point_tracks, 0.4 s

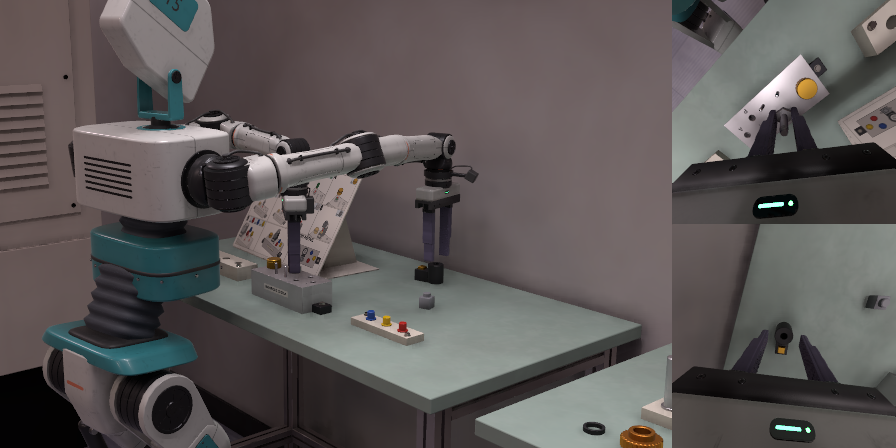R 242 70 2279, 0 98 21, -61 17 -77, 58. L -95 94 2155, -1 98 22, -11 -22 97, 26. Base. Camera 1462, 0 -98 -22
0: (436.9, 203.1, 2.253)
1: (444.2, 249.1, 2.309)
2: (427.0, 255.4, 2.248)
10: (292.8, 212.7, 2.129)
11: (292.3, 261.9, 2.178)
12: (293.8, 267.2, 2.133)
base: (0.000, 0.000, 0.000)

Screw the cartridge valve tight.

0: (436.8, 203.3, 2.253)
1: (444.3, 249.2, 2.309)
2: (427.0, 255.6, 2.249)
10: (293.2, 212.7, 2.130)
11: (296.6, 263.4, 2.165)
12: (291.2, 265.3, 2.148)
